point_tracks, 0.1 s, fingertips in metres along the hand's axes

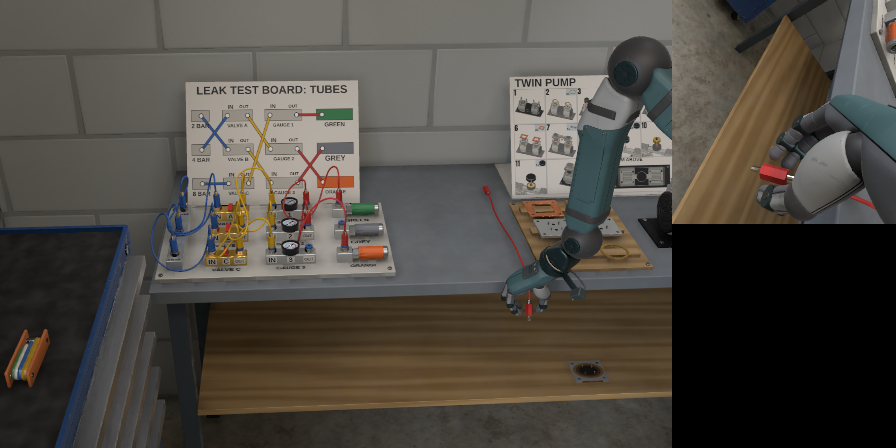R 408 177 1727, 24 65 72, -95 2 30, 26, tips 15 26 124, 24 67 125, 6 68 125. Base. Camera 1797, 0 -86 -52
0: (523.2, 272.2, 1.641)
1: (538.9, 306.8, 1.720)
2: (516.5, 306.6, 1.734)
3 thumb: (0.015, 0.026, 0.124)
4 index: (0.024, 0.067, 0.125)
5 middle: (0.006, 0.068, 0.125)
base: (0.000, 0.000, 0.000)

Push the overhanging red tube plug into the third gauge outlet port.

0: (523.3, 271.4, 1.640)
1: (539.1, 306.1, 1.719)
2: (516.5, 305.9, 1.733)
4 index: (0.024, 0.068, 0.125)
